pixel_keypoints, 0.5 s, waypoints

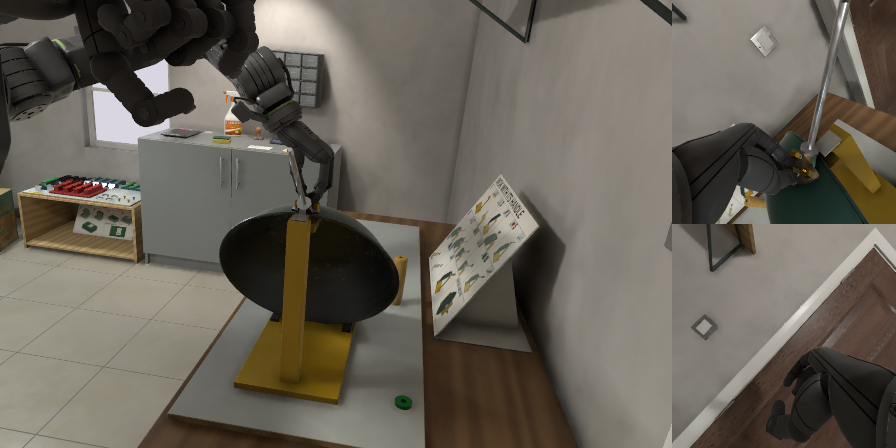R -63 -66 258, 57 80 18, 81 -51 -30, 11, tips 14 23 91, 14 56 92, 5 36 62, -8 34 55, -17 33 50. L -43 -42 789, -8 94 33, -97 -15 18, 0, tips 14 -33 105, 18 -50 106, 3 -38 102, -10 -41 102, -24 -42 92. Base. Camera 538, 8 -94 -33

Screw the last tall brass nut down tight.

R222081493352338500403280494t500500500i501499500m500500500r500500500l500500499 L478346498464457499481461497t500506500i500494500m500493501r500493500l500492500 B500500500
